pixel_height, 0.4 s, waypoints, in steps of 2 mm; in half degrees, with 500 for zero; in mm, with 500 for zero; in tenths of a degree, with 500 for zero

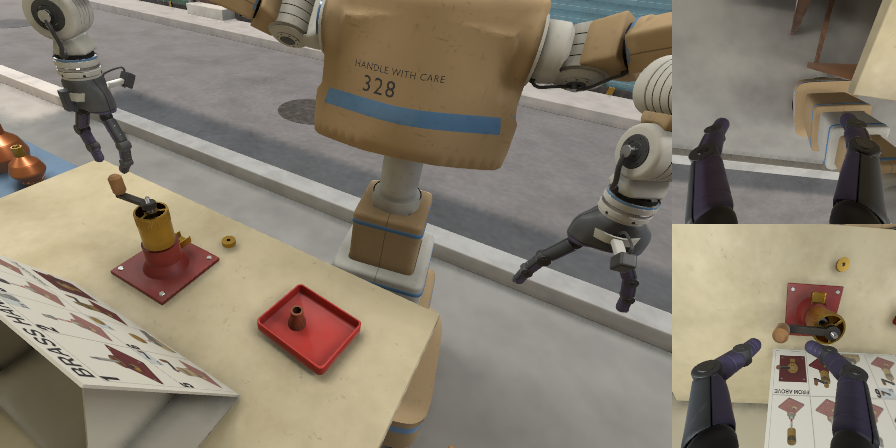R -384 346 602, 0 100 -1, 87 0 -49, 51, tips 0 -35 146, 0 33 147. L 392 412 396, 0 100 0, -94 0 33, 126, tips 0 75 146, 0 -74 147. Base. Camera 1368, 4 61 79, 100 -6 0

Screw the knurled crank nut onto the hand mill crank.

R150153515500443501499t500501500i500501500 L570289478500500500500 B500501500
